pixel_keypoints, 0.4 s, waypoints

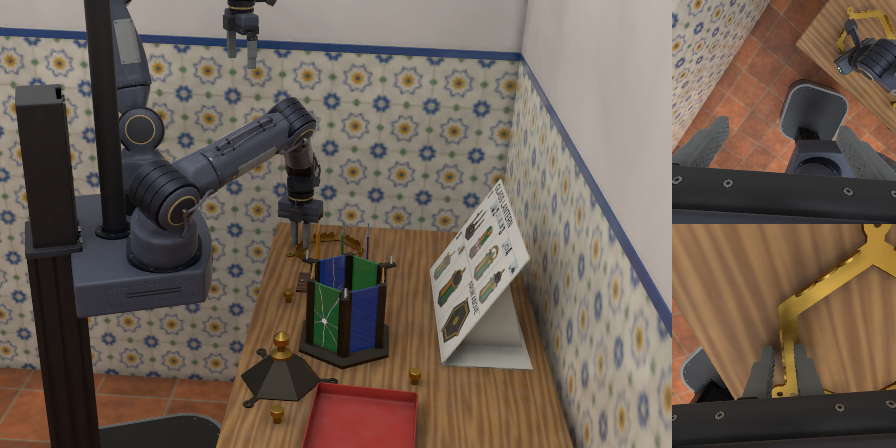R -95 48 2292, -2 91 42, 95 15 -28, 20. L -244 -428 2223, -4 91 42, 51 38 -77, 110. Camera 1040, 4 -90 -43

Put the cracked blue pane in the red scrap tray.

R464424481457485481471489481 L405183500416261500395244500
